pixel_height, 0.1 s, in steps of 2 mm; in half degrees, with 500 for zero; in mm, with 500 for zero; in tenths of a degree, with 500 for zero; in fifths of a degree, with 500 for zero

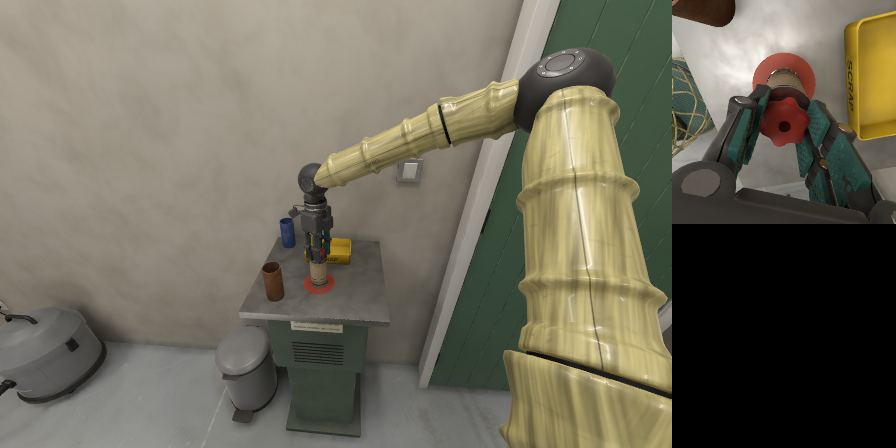R -55 443 611, 1 100 0, 55 0 83, 37. Base. Head -26 30. Camera 1454, 0 49 87, 100 0 0

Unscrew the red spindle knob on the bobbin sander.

R317250506500446501490 B500500500
